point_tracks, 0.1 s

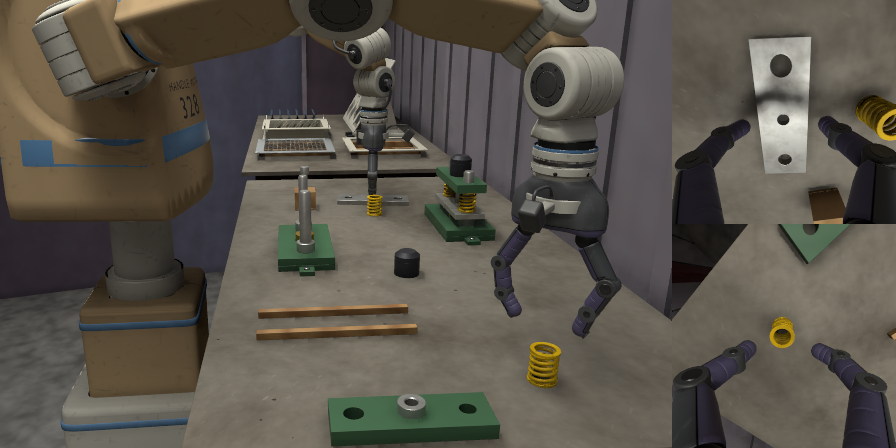R 221 93 643, 0 95 30, -77 -19 61, 55, tips 0 -36 146, 0 35 147. L 81 -75 1360, 0 96 30, -8 30 -95, 68, tips 0 43 146, 0 -42 146. Base. Camera 360, 0 -95 -30
0: (558.4, 201.3, 0.607)
1: (581.9, 322.4, 0.620)
2: (512.2, 302.4, 0.666)
3: (0.000, -0.036, 0.146)
4: (0.000, 0.035, 0.147)
10: (372.5, 135.2, 1.325)
11: (371.3, 194.3, 1.318)
12: (372.2, 184.6, 1.402)
13: (0.000, 0.043, 0.146)
14: (0.000, -0.042, 0.146)
base: (0.000, 0.000, 0.000)

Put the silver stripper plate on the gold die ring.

0: (558.3, 201.3, 0.608)
1: (582.1, 322.4, 0.620)
2: (512.0, 302.4, 0.666)
4: (0.000, 0.036, 0.147)
10: (372.2, 136.3, 1.325)
11: (371.0, 195.3, 1.319)
12: (371.9, 185.6, 1.403)
14: (0.000, -0.042, 0.147)
